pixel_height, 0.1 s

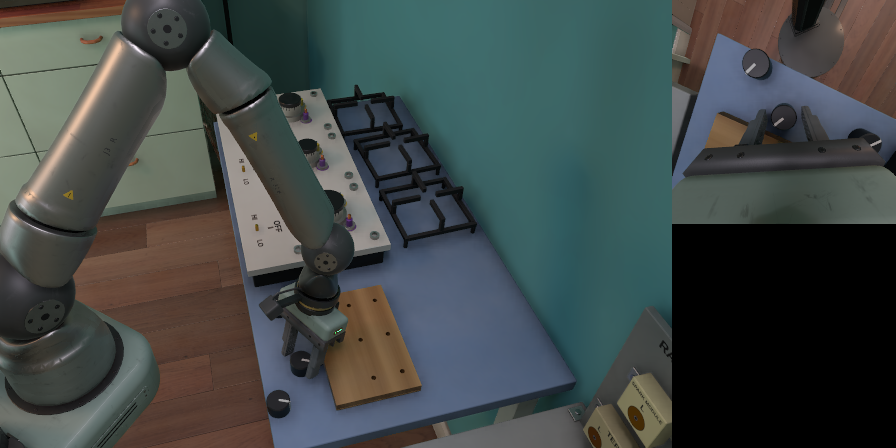R -60 828 543, -21 96 -20, -70 0 72, 49. Base. Camera 854, 0 69 72, 100 0 0

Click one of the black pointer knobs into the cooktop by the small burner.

R300359021500500500500 B500500500
